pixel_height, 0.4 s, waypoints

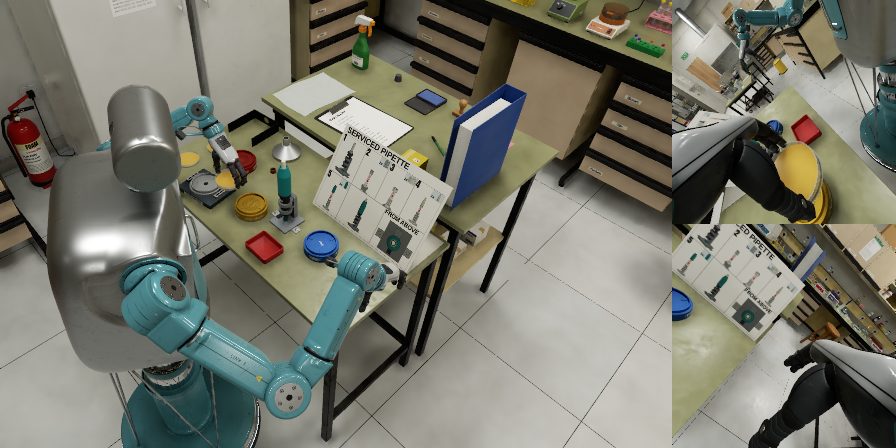R 149 1019 747, 0 100 0, 75 0 67, 96, tips 15 -12 123, 21 106 124, 4 106 125. L -288 1054 1204, 1 100 -1, -77 1 64, 81, tips 15 3 124, 21 -93 125, 4 -93 125. Base. Camera 1226, 3 72 69, 100 -4 0

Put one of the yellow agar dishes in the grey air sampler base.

R379294207500500500500 L207170112500456501485t500485502i500509501m500506500
